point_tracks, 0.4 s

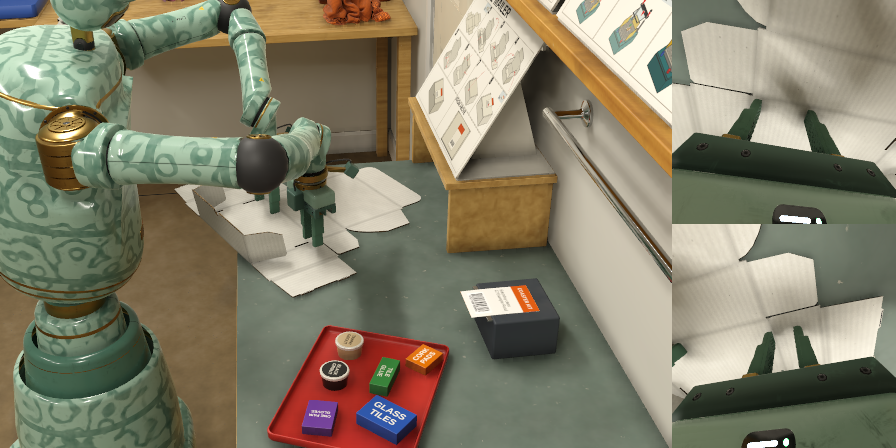R -46 24 1781, 3 86 51, 52 43 -74, 27. L -150 -50 1946, 3 87 50, 52 41 -75, 61. Base. Camera 933, -3 -87 -50
0: (309.3, 182.0, 1.719)
1: (305.8, 230.0, 1.798)
2: (317.8, 240.3, 1.763)
10: (262.1, 150.0, 1.886)
11: (274.6, 207.5, 1.916)
12: (257.3, 193.0, 1.976)
base: (0.000, 0.000, 0.000)

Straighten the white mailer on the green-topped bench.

0: (310.0, 189.2, 1.727)
1: (306.6, 236.6, 1.806)
2: (318.5, 247.1, 1.771)
10: (262.3, 150.9, 1.888)
11: (274.9, 208.4, 1.917)
12: (257.7, 194.1, 1.977)
